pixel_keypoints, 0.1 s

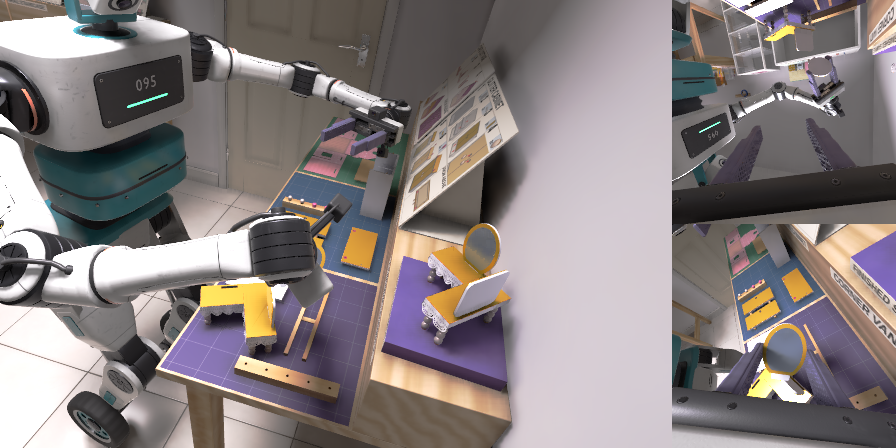R -62 69 661, -3 17 99, 58 81 -12, 65. L 10 -178 850, -59 41 -70, 79 45 -41, 70. Base. Camera 1441, 15 -80 -59

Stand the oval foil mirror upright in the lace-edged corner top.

R451559489440528485471578500 L533357500 B500500500
